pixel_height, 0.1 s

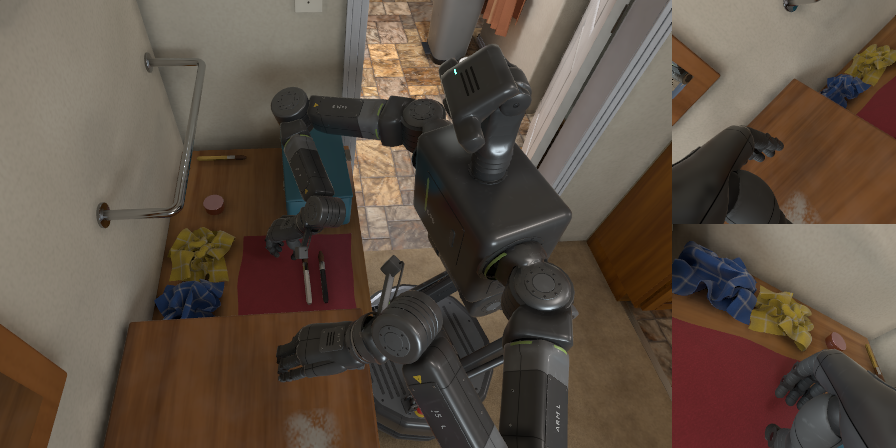R -97 952 617, 3 100 0, -95 3 30, 29, tips 15 25 124, 21 69 125, 4 68 125, -12 69 122, -28 71 110. L 3 705 255, 0 100 0, 99 0 -11, 96, tips 15 12 123, 21 -106 124, 4 -106 125, -13 -107 122, -28 -104 102. Base. Camera 1021, 3 80 60, 100 -3 0

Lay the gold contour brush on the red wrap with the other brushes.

R274247072501516502499t500500500i500500500m500500500r500500500l500500500 L322358316500500500500 B500500500
